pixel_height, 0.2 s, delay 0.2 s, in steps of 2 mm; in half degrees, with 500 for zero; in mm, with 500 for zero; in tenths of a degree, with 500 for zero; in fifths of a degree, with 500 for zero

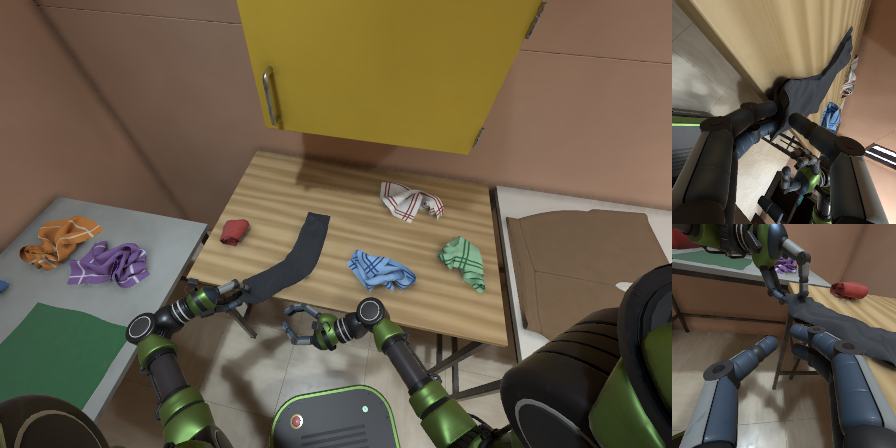R -129 795 247, -92 21 34, 29 -26 92, 14, tips 0 -16 145, 12 15 147, -12 15 147. L -267 789 322, 66 58 48, 47 -81 35, 12, tips 0 14 144, 12 -16 145, -12 -15 145. Base. Head -9 54. Camera 1595, 0 81 58, 100 0 0

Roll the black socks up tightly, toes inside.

R288318400t500499501i500500500m500499500 L242291403500500500508t500505502i500498501m500497501 B500500500 E500500
